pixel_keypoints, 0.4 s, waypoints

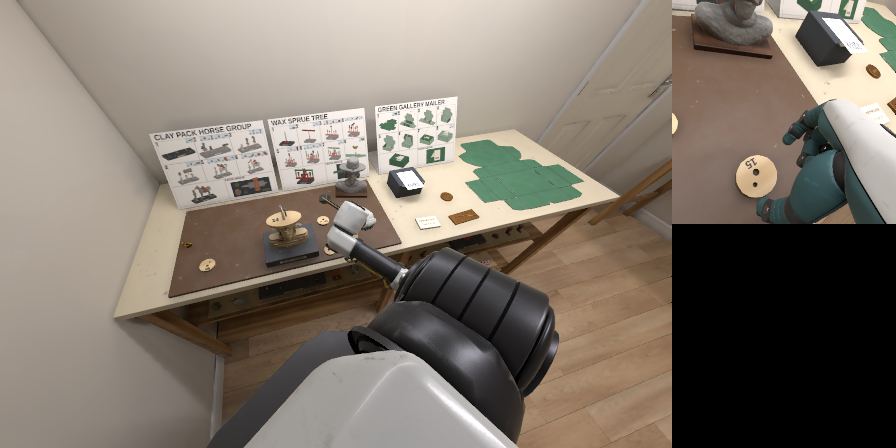R 64 17 798, -13 55 82, 60 -62 51, 41, tips 15 8 125, 15 85 125, 6 44 75, -10 40 66, -22 39 60. Base. Head -45 50. Camera 694, 0 -64 -77

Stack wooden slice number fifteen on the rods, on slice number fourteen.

R520487554510522551518509543t500501500i500500500m500500500r500500500l500500500 B500500500 E500500
